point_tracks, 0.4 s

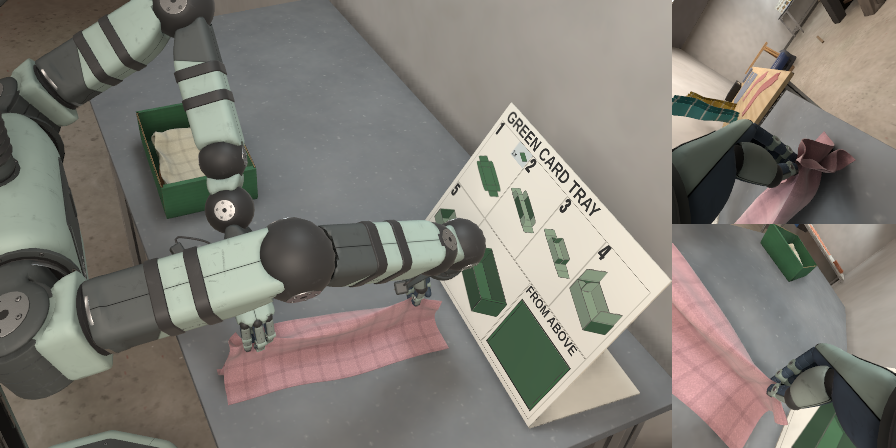R 123 113 1224, 2 79 62, -35 -57 74, 0, tips 14 32 105, 17 42 105, 4 38 106, -10 39 102. L -126 176 1149, 2 79 61, -35 -57 75, 0, tips 10 -31 104, 17 -41 105, 3 -43 107, -11 -38 102. Base. Camera 982, 2 -73 -68
0: (417.3, 235.6, 1.150)
1: (416.2, 299.1, 1.217)
2: (410.9, 290.9, 1.232)
3: (0.014, 0.032, 0.105)
4: (0.017, 0.042, 0.105)
5: (0.004, 0.038, 0.106)
6: (-0.010, 0.039, 0.102)
10: (241.4, 281.6, 1.076)
11: (247.5, 337.5, 1.157)
12: (251.1, 346.8, 1.142)
13: (0.010, -0.031, 0.104)
14: (0.017, -0.041, 0.105)
15: (0.003, -0.043, 0.107)
16: (-0.011, -0.038, 0.102)
base: (0.000, 0.000, 0.000)

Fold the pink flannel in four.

0: (407.3, 234.7, 1.189)
1: (407.8, 297.6, 1.252)
2: (402.7, 290.0, 1.268)
3: (0.017, 0.059, 0.091)
4: (0.016, 0.026, 0.098)
5: (0.004, 0.029, 0.100)
10: (237.8, 279.1, 1.115)
11: (244.0, 335.2, 1.194)
12: (247.4, 343.8, 1.178)
13: (0.016, -0.059, 0.091)
14: (0.016, -0.025, 0.097)
15: (0.004, -0.031, 0.101)
